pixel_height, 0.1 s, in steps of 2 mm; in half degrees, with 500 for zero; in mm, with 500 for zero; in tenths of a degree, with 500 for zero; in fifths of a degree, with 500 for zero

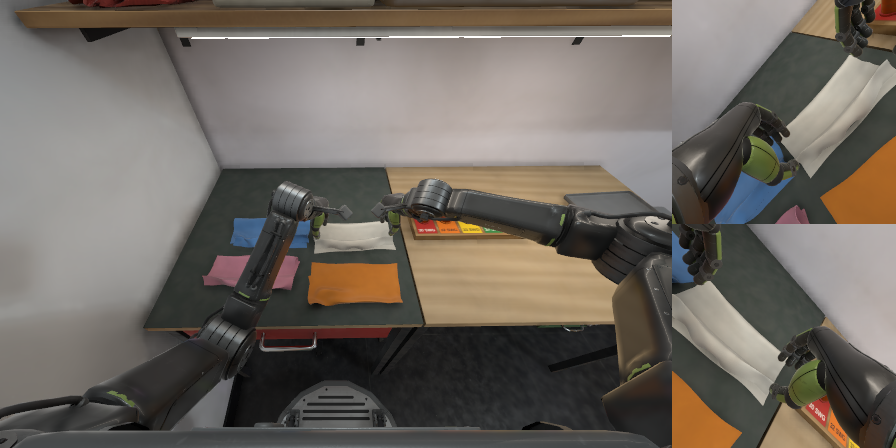R 149 514 444, 0 100 1, -25 0 97, 35, tips 15 22 124, 21 72 125, 4 72 125, -13 73 122, -28 75 109. L -46 514 434, 0 100 -1, -24 -1 -97, 36, tips 15 -21 124, 21 -72 125, 4 -72 125, -13 -73 122, -27 -75 109. Base. Head 0 49. Camera 1414, 0 75 66, 100 0 0

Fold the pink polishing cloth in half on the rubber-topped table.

R387224449500500500501t500500500i500499500m500500500r500499500l500500500 L320227449500500500501t500500500i500501500m500501500r500501500l500500500 B486505500
